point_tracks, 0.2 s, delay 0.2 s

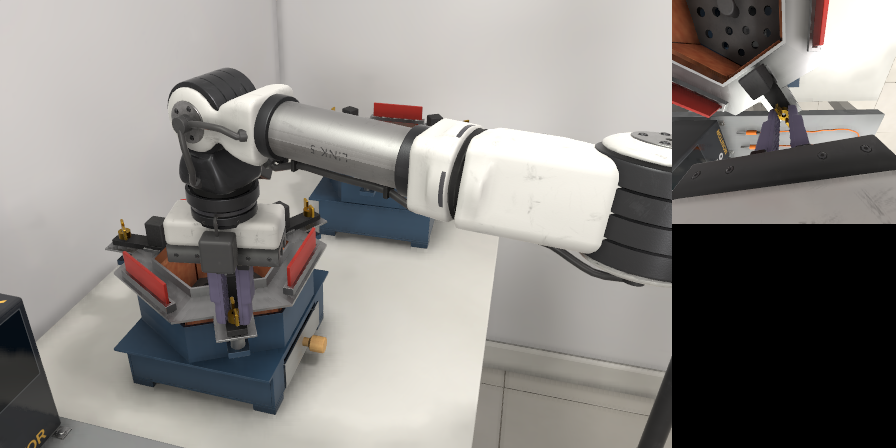R -109 93 669, -1 87 50, 100 4 -6, 14. Base. Camera 1369, 0 -87 -50
0: (223.9, 211.1, 0.609)
1: (217.7, 308.5, 0.670)
2: (248.8, 310.1, 0.668)
base: (0.000, 0.000, 0.000)

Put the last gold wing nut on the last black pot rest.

0: (224.0, 211.3, 0.609)
1: (208.6, 307.7, 0.671)
2: (257.8, 311.1, 0.666)
